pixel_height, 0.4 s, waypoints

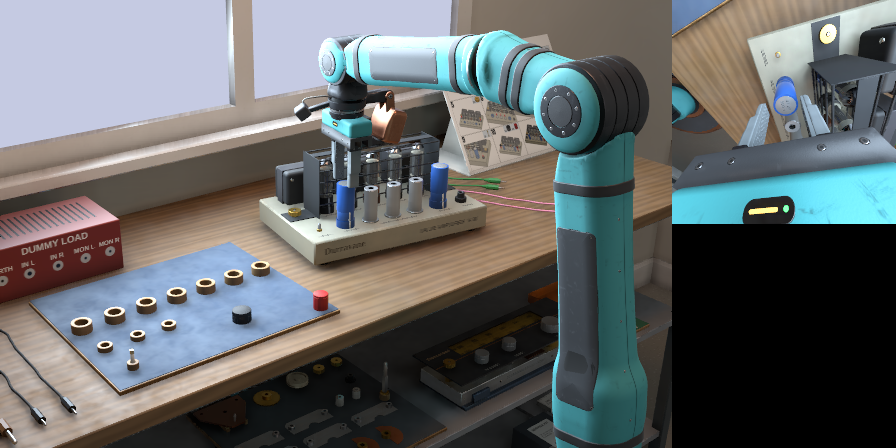R 23 604 1629, 0 100 0, -48 0 88, 45. Camera 762, 0 40 92, 100 -1 0

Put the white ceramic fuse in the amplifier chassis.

R318179175500504500500
